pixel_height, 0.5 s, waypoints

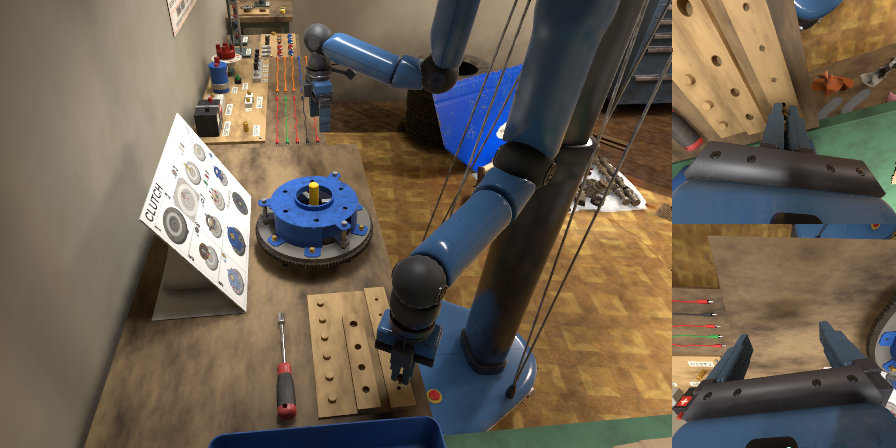R -39 576 1199, 1 100 0, 30 0 -96, 94. L 124 683 445, 0 100 0, 92 0 -39, 9. Base. Camera 742, 1 63 78, 100 -1 0

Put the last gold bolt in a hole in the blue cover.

R319119165 L388274122500479500491 B500500500
